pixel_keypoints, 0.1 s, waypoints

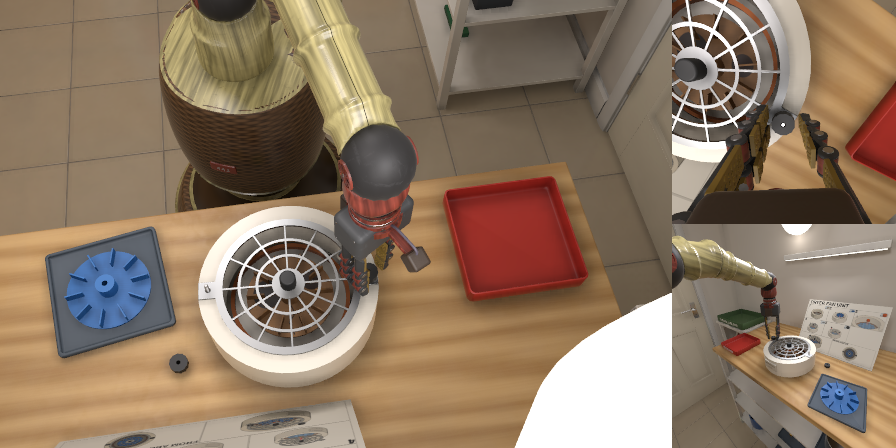R 47 64 992, 1 47 88, 77 -57 29, 36. Camera 1025, 0 -47 -88

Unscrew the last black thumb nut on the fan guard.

R535507501521576504542554498
